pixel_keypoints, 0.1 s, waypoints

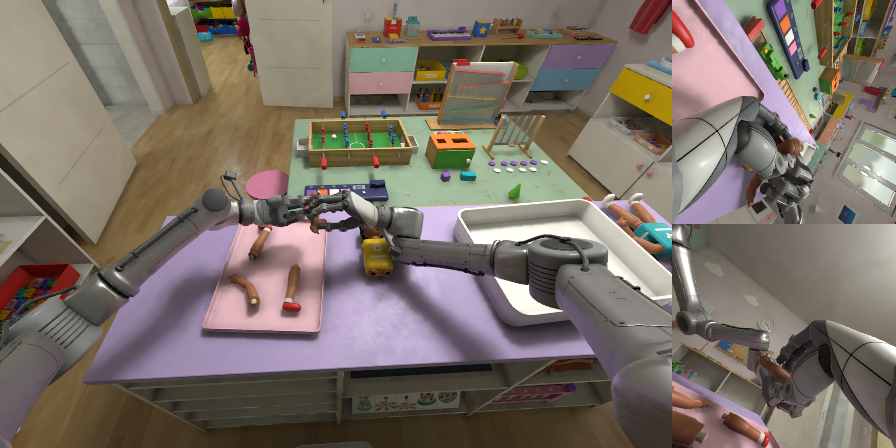R -46 -10 705, -94 25 25, -35 -66 -67, 32, tips 15 27 134, 25 75 135, 7 75 135, -11 43 70. L -64 -58 732, 96 -21 -19, -23 -23 -94, 18, tips 16 -35 133, 25 -70 135, 6 -69 134, -11 -46 60. Base. Head -3 46. Camera 1389, 0 -69 -72

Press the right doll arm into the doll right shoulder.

R540468489497500494488476486t499496501i500504500m500505500r500500501 L431480500473462509475467491t502471489i499517495m500512494r500501500 B501499500 E499499
